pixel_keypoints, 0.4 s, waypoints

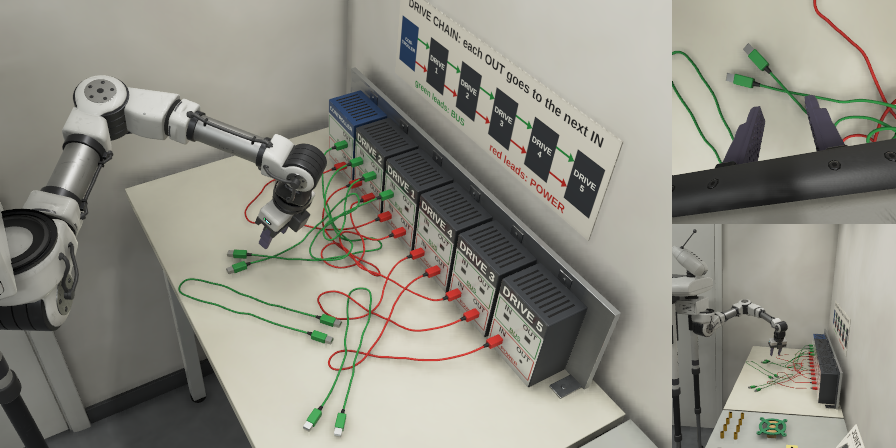R -122 20 1406, -30 52 80, 59 -55 59, 44. Base. Camera 1053, 1 -74 -68

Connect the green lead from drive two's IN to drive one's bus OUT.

R431468534409539522421509527
